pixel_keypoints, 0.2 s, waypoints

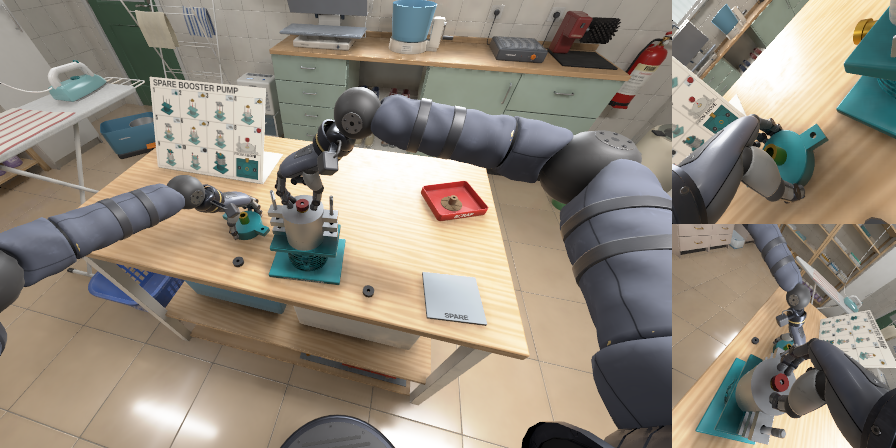R -71 -45 552, 0 67 74, -97 -19 18, 34, tips 15 22 125, 24 71 126, 7 71 125, -10 40 63, -22 40 57. L -258 1 762, 0 68 74, -46 65 -60, 83, tips 15 0 124, 21 -97 125, 4 -98 125, -12 -94 122, -28 -93 108. Base. Head -6 48. Camera 586, 0 -67 -74

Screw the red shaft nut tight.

R459392502476465513454469490t500506500i500494500m500495500r500500503l501499502 L398452500399514507420485494t499482500i499511501m500505501r500501500l500500500 B500500499 E504499
